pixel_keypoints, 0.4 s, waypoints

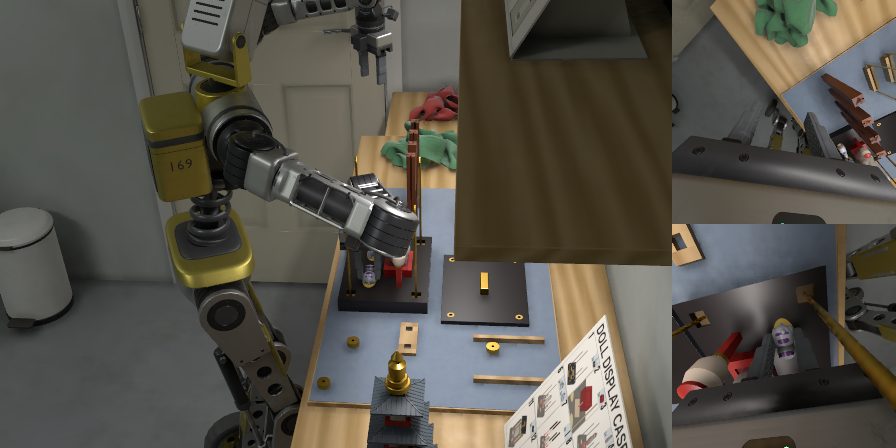R 71 105 1910, 7 84 54, -99 -1 14, 26. L 92 -372 2210, 6 84 54, 57 42 -71, 57. Base. Camera 1186, -6 -84 -54

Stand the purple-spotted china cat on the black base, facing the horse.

R529503500545572500518572501 L534209500 B500500500
